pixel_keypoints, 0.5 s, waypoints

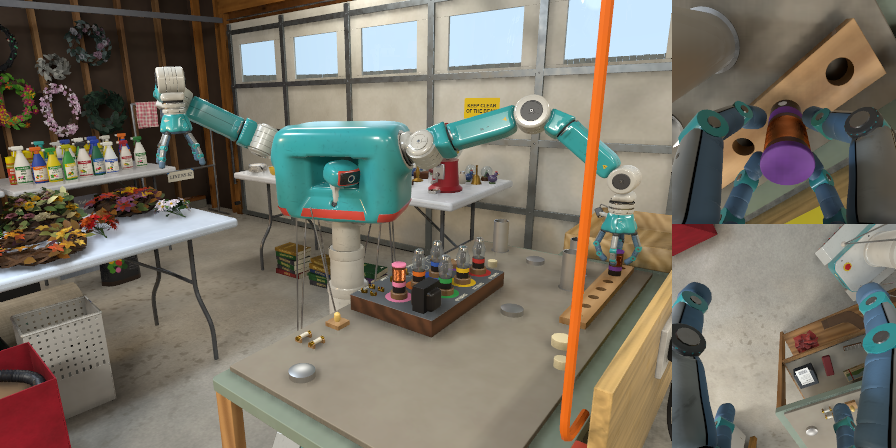R -429 -175 1364, 4 96 27, 93 7 -37, 126, tips 0 -73 123, 72 0 123, 0 72 123, -72 0 123. L 748 92 1323, 4 96 26, 63 -23 75, 41, tips 0 28 123, 27 0 123, 0 -27 123, -27 0 123. Base. Camera 546, -4 -96 -27

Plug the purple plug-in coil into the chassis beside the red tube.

R339338500324403500366405500t500500500i500500500m500500500r500500500 L780497505777558500773564510t500492500i491500500m500509500r509500500 B500500500
